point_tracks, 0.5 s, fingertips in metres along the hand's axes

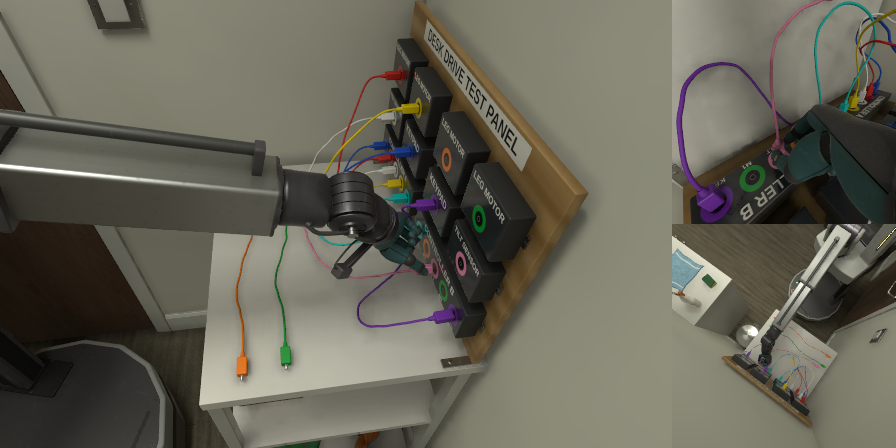R 151 74 698, 79 56 25, -16 -20 97, 0, tips 21 42 119, 16 65 123, 7 33 70, -8 29 64, -17 31 57. Base. Camera 644, 2 -69 -72
0: (368.4, 227.5, 0.668)
1: (423.6, 267.4, 0.688)
2: (419.3, 263.9, 0.708)
3 thumb: (0.021, 0.042, 0.119)
4 index: (0.016, 0.065, 0.123)
5 middle: (0.007, 0.033, 0.070)
6 ring: (-0.008, 0.029, 0.064)
7 little: (-0.017, 0.031, 0.057)
base: (0.000, 0.000, 0.000)

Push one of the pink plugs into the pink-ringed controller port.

0: (375.3, 228.1, 0.667)
1: (430.6, 268.2, 0.686)
2: (426.2, 264.7, 0.705)
3 thumb: (0.022, 0.075, 0.099)
4 index: (0.024, 0.023, 0.103)
6 ring: (-0.008, 0.029, 0.063)
7 little: (-0.017, 0.031, 0.058)
